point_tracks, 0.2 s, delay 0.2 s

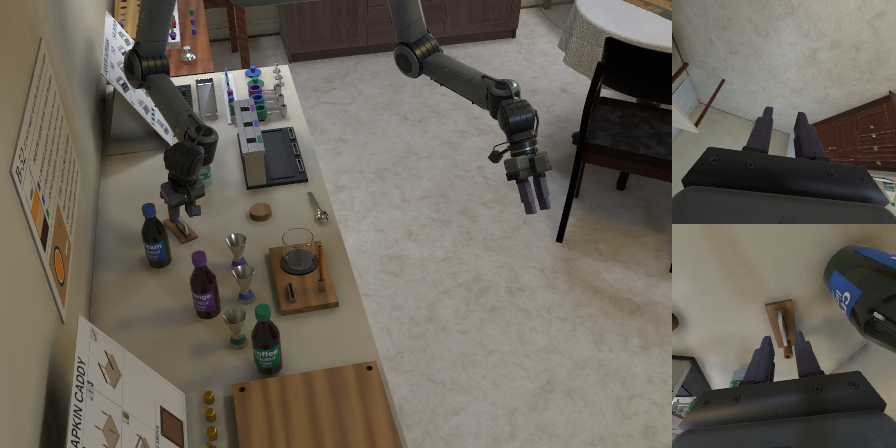R -381 -25 1932, -18 56 80, -81 38 -45, 30. L 460 -40 1784, 25 97 8, 87 -26 43, 32. Base. Camera 1251, -3 -78 -62
0: (182.0, 183.5, 1.835)
1: (189.8, 209.2, 1.943)
2: (171.6, 216.7, 1.921)
10: (524.3, 154.5, 1.775)
11: (545.0, 202.8, 1.796)
12: (527.9, 208.5, 1.773)
base: (0.000, 0.000, 0.000)

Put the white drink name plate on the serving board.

0: (182.2, 191.4, 1.860)
1: (190.1, 216.3, 1.968)
2: (172.1, 223.8, 1.946)
10: (524.4, 154.5, 1.775)
11: (545.1, 202.8, 1.796)
12: (528.0, 208.4, 1.773)
